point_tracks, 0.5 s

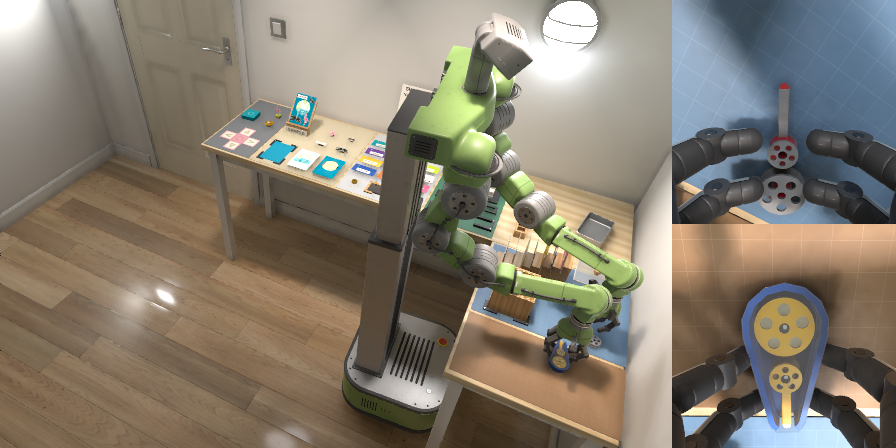R 686 388 1497, -3 74 68, -91 -30 29, 43, tips 18 -28 145, 18 31 146, -18 24 146, -18 -21 146. L 806 329 1563, -3 73 68, 100 -4 9, 27, tips 18 21 131, 18 -21 131, -18 -21 131, -18 21 131. Base. Camera 1301, 3 -74 -68
0: (574.7, 327.3, 1.416)
1: (571.5, 354.6, 1.488)
2: (550.0, 346.9, 1.506)
3: (0.018, -0.028, 0.145)
4: (0.018, 0.031, 0.146)
5: (-0.018, 0.024, 0.146)
6: (-0.018, -0.021, 0.146)
10: (604.1, 303.1, 1.481)
11: (595.7, 326.2, 1.565)
12: (581.8, 327.0, 1.561)
13: (0.018, 0.021, 0.131)
14: (0.018, -0.021, 0.131)
15: (-0.018, -0.021, 0.131)
16: (-0.018, 0.021, 0.131)
base: (0.000, 0.000, 0.000)

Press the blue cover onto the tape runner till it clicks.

0: (574.8, 327.3, 1.416)
1: (569.0, 353.8, 1.490)
2: (552.5, 347.8, 1.504)
3: (0.018, 0.003, 0.132)
4: (0.018, -0.015, 0.124)
5: (-0.018, -0.021, 0.121)
6: (-0.018, 0.022, 0.120)
10: (601.9, 306.4, 1.492)
11: (593.8, 329.3, 1.576)
12: (580.0, 330.1, 1.571)
